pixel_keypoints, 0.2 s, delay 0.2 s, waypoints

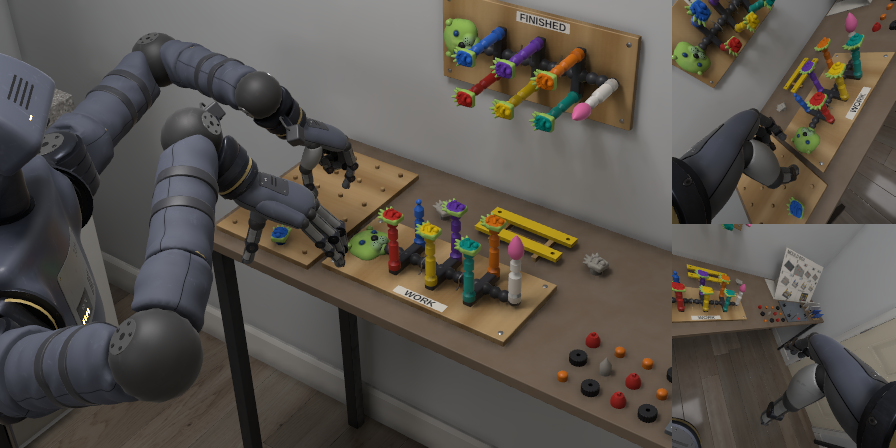R -57 36 1466, 7 81 58, 100 -9 1, 96, tips 15 -12 123, 21 106 124, 4 106 125, -13 107 122, -28 104 102. L -10 -63 1878, 5 81 58, -91 27 -31, 27, tips 15 -17 124, 15 -76 125, 7 -44 74, -10 -41 66, -21 -40 59. Base. Camera 1205, -7 -81 -58

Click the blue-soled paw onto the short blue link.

R448426500412546500500534500 L453349519444442522475437516t500500500i500500500m500500500r500500500l500500500 B500500500
